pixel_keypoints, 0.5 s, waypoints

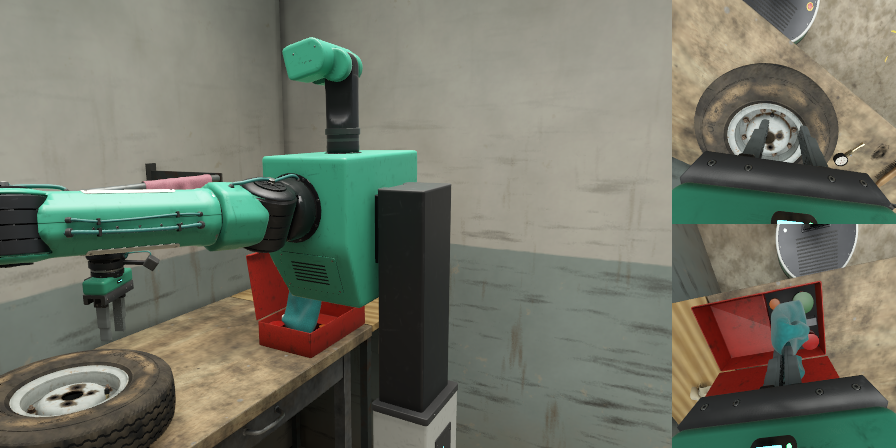R -97 142 1626, 2 98 17, -54 16 -83, 3. L -465 221 1095, 1 98 18, -12 18 -98, 44. Base. Camera 656, -2 -98 -17

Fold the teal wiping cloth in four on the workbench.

R476519527478573525476574530 L273574500 B500500500
